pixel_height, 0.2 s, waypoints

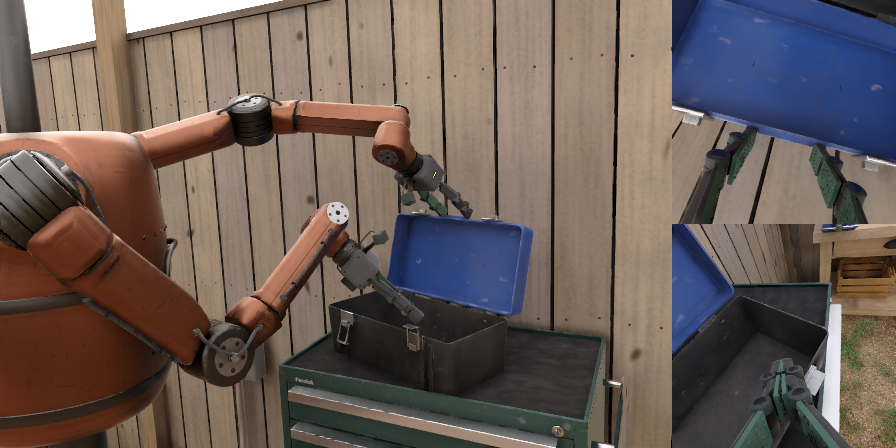R 145 374 1129, 71 70 -8, -11 0 -99, 0. L 280 188 1361, 60 64 48, -63 0 78, 70. Camera 536, -1 15 99, 100 6 0

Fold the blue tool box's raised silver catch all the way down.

R411317156500500500501 L452209347500501500490
